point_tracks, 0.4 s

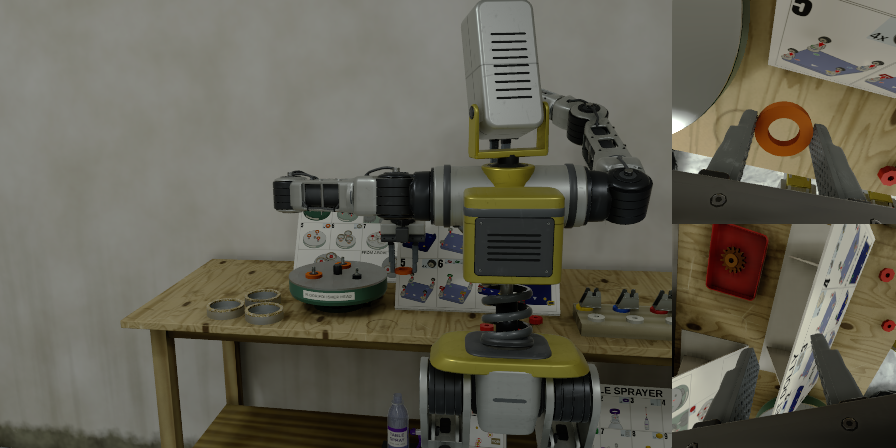R 444 -160 1766, 3 98 22, 28 20 -94, 45. L 175 112 1674, 4 98 21, 98 0 -17, 45. Base. Camera 594, -3 -98 -21
0: (499.5, 119.6, 1.739)
1: (492.3, 162.8, 1.796)
2: (504.7, 165.6, 1.735)
10: (402.1, 221.1, 1.648)
11: (415.4, 266.7, 1.668)
12: (390.1, 266.4, 1.679)
base: (0.000, 0.000, 0.000)

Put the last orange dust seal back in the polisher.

10: (367.3, 209.3, 1.675)
11: (379.9, 254.4, 1.695)
12: (356.7, 254.1, 1.706)
